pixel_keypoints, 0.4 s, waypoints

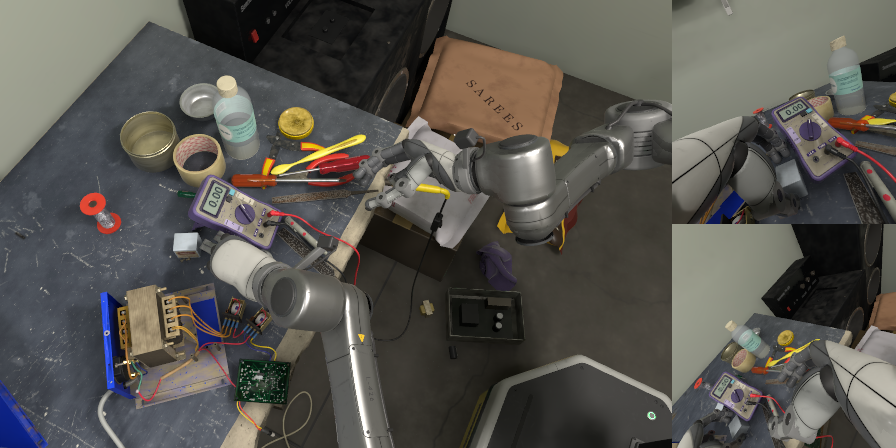R 51 -56 840, -84 48 26, -14 -65 75, 49, tips 13 18 134, 26 83 135, 6 84 135, -11 43 71. L -153 57 899, -12 12 99, 88 47 5, 51, tips 13 -17 134, 26 -84 136, 6 -84 135, -11 -43 72. Camera 866, 0 -44 -90

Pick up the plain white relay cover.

R600385500536467498527425502t500500500i500500500m500500500r500500500 L405544505425565504390537505t500498500i500502500m500502500r501500500
